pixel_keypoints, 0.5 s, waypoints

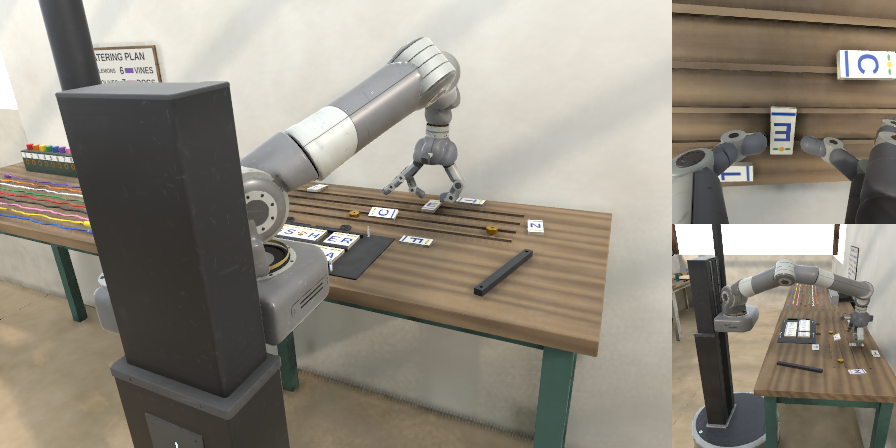R 262 -70 1406, 0 91 41, -87 -20 44, 40, tips 0 -33 158, 30 123 159, 0 31 160, -30 125 157. Base. Camera 1382, -6 -92 -38

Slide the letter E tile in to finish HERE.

R598408506604473508586468505t500500500i500503497m500500500r500499501 B500500500
